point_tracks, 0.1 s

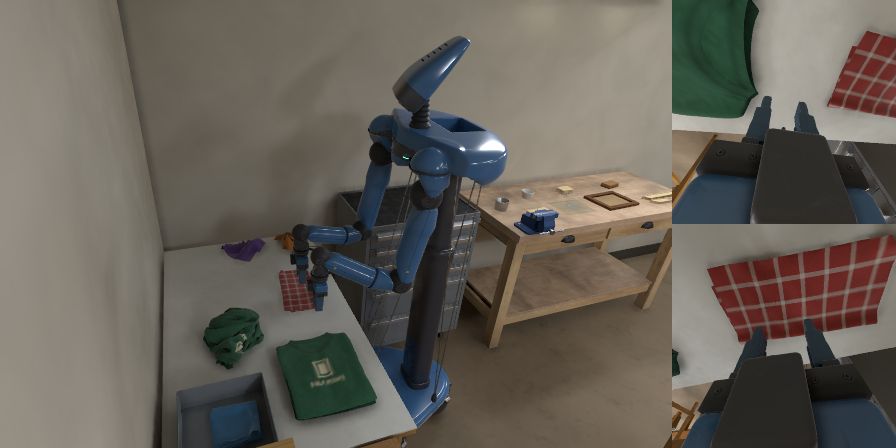R -153 232 1896, -3 88 48, -24 -48 85, 55. L -71 316 1693, -6 88 48, -24 -48 84, 35. Base. Camera 1206, 3 -88 -48
0: (300.0, 252.8, 1.838)
1: (301.7, 280.8, 1.864)
2: (298.7, 270.9, 1.928)
10: (318.2, 278.5, 1.636)
11: (315.4, 299.0, 1.716)
12: (318.3, 308.0, 1.670)
base: (0.000, 0.000, 0.000)

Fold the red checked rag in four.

0: (301.0, 258.4, 1.810)
1: (302.7, 286.8, 1.836)
2: (299.6, 276.6, 1.900)
10: (320.3, 280.4, 1.621)
11: (317.3, 301.1, 1.701)
12: (320.3, 310.1, 1.654)
